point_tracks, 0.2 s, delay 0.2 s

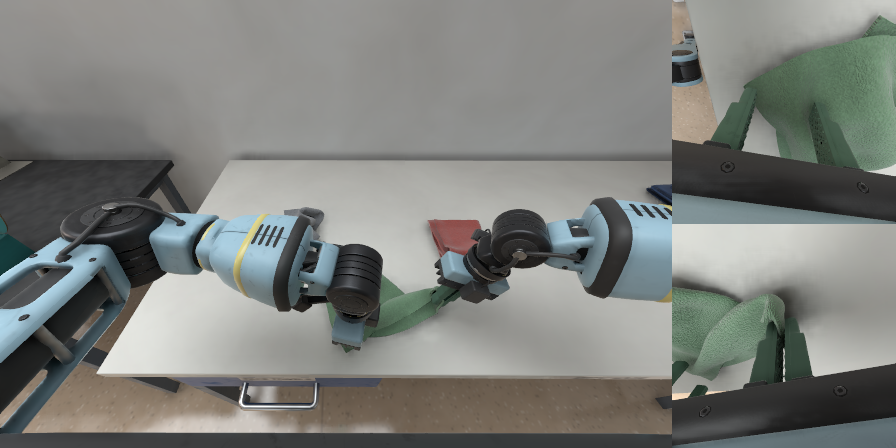R 225 162 497, -27 67 69, 95 31 7, 4. L 30 210 467, 2 66 75, 23 -74 64, 51. Base. Head 0 46. Camera 1318, 0 -70 -72
0: (477.7, 267.9, 0.414)
1: (434.0, 296.3, 0.496)
2: (444.4, 299.5, 0.497)
10: (352.0, 302.9, 0.376)
11: (352.8, 309.4, 0.489)
12: (346.3, 345.0, 0.444)
base: (0.000, 0.000, 0.000)
head: (0.001, 0.798)

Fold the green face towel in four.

0: (477.7, 267.9, 0.414)
1: (434.2, 296.3, 0.496)
2: (444.0, 299.4, 0.497)
10: (345.6, 313.2, 0.386)
11: (348.2, 313.0, 0.502)
12: (342.3, 347.1, 0.463)
head: (0.001, 0.799)
